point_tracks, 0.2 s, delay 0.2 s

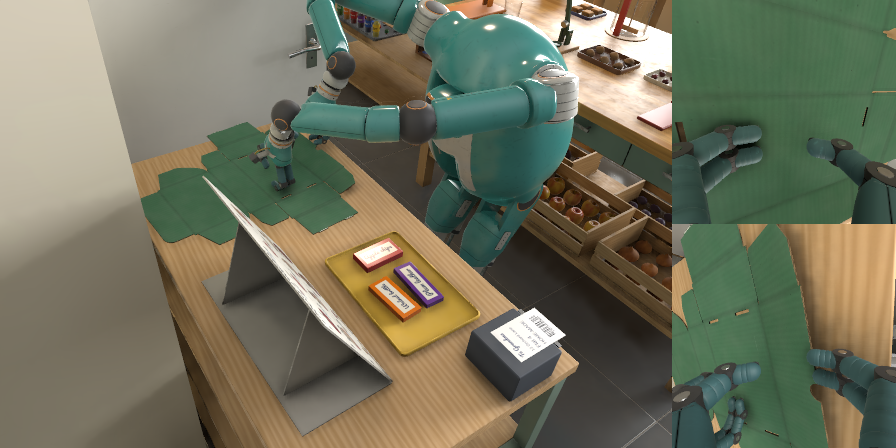R -92 -235 1571, -45 76 47, 78 8 62, 47, tips 0 -31 130, 12 30 130, -12 36 132. L -169 -127 1481, -24 52 82, -55 -77 33, 42, tips 0 31 130, 12 -29 130, -12 -28 130. Base. Camera 888, 2 -76 -65
0: (321.2, 102.2, 1.515)
1: (292.3, 136.9, 1.550)
2: (311.9, 141.1, 1.592)
3: (0.000, -0.031, 0.130)
4: (0.012, 0.030, 0.130)
5: (-0.012, 0.036, 0.132)
10: (277.8, 146.0, 1.383)
11: (264.7, 166.2, 1.492)
12: (276.8, 183.7, 1.471)
13: (0.000, 0.031, 0.130)
14: (0.012, -0.029, 0.130)
15: (-0.012, -0.028, 0.130)
base: (0.000, 0.000, 0.000)

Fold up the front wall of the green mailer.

0: (311.3, 95.3, 1.494)
1: (286.3, 133.9, 1.517)
2: (300.2, 136.9, 1.554)
3: (0.000, -0.030, 0.129)
4: (0.012, 0.030, 0.131)
5: (-0.012, 0.022, 0.128)
10: (278.4, 151.2, 1.391)
11: (264.5, 168.9, 1.501)
12: (278.0, 189.0, 1.479)
14: (0.012, -0.035, 0.134)
15: (-0.012, -0.040, 0.135)
